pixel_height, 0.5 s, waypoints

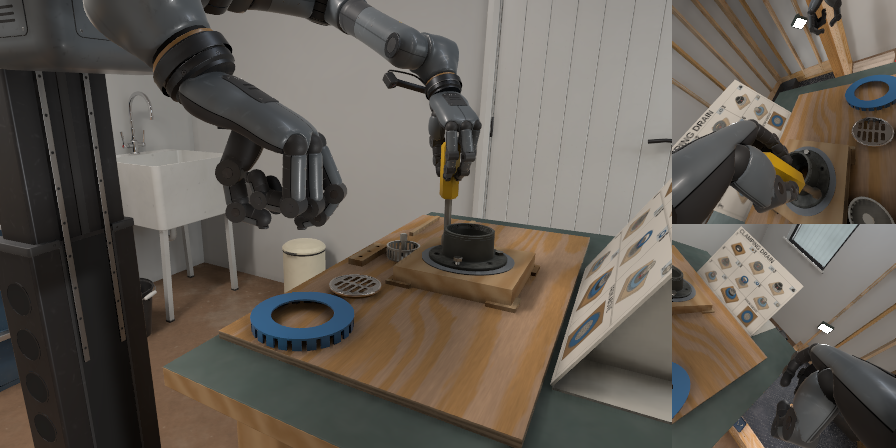R -48 115 389, 0 100 0, 96 -1 -27, 9, tips 17 29 107, 25 64 109, 6 44 75, -13 40 67. L 192 128 802, 0 100 0, -26 0 97, 24, tips 17 -27 123, 25 -65 124, 6 -69 125, -13 -41 57. Base. Camera 319, 0 27 96, 100 0 0

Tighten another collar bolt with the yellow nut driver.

R281229204500500500501t500500500i500500500m500500500r500499500 L447169191499436500510t500505500i500494500m500497500r500501508 B500500500
